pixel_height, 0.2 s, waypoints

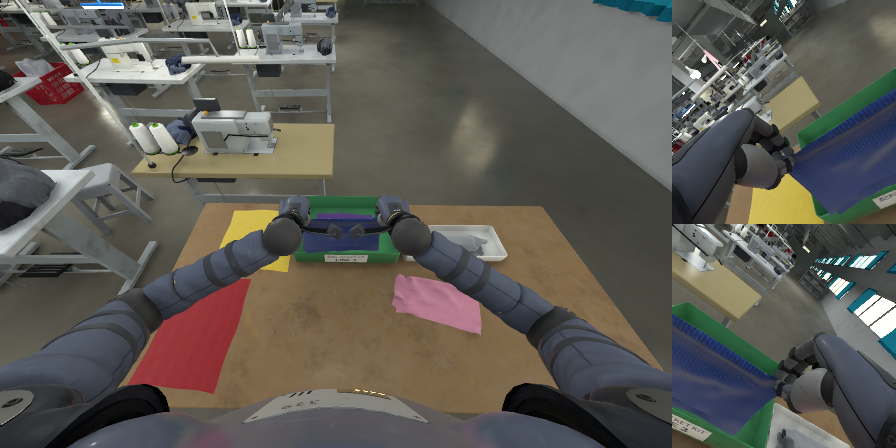R 128 504 411, 0 94 34, 0 -34 94, 0, tips 15 45 122, 21 58 125, 4 57 124, -12 54 122, -27 56 110. L -89 505 411, -1 94 34, 0 34 -94, 0, tips 16 -44 122, 20 -57 125, 4 -54 124, -12 -52 122, -28 -54 110. Base. Head 0 52. Camera 785, 0 79 61, 100 0 0

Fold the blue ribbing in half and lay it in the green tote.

R383210282504500500500t502512495i499490497m500499500r500501500l500500500 L310210281504500499500t501487494i499511496m500503499r500500500l500500500 B500500500
